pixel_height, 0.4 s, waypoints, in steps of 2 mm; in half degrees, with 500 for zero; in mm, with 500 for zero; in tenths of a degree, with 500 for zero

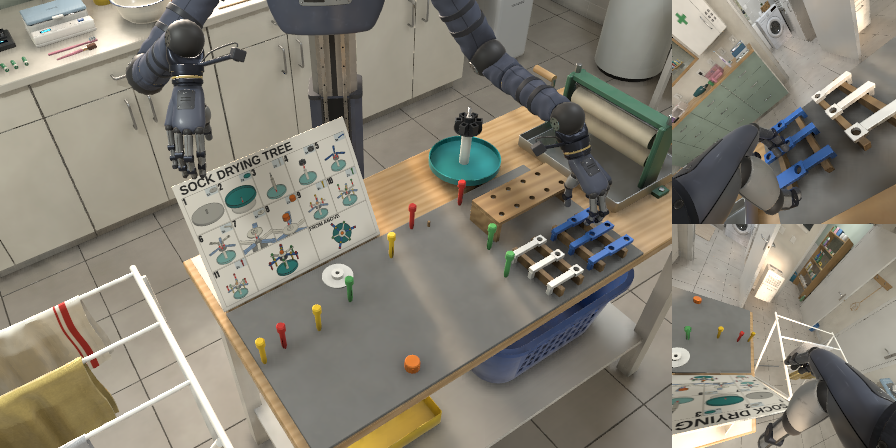R -306 790 1003, 0 100 0, -2 0 -100, 96, tips 15 -12 123, 21 106 124, 4 106 125, -13 107 122, -28 104 102. L 513 1056 1070, 0 100 0, -53 0 85, 53, tips 15 -13 124, 23 -81 125, 6 -81 125, -10 -40 66, -21 -39 60. Base. Camera 1984, -4 71 71, 100 5 0

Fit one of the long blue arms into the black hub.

R203152597t500500500i500500500r500500500 L575218452499500500469t500483500i500519500m500518500r500500500l500500500 B500500500
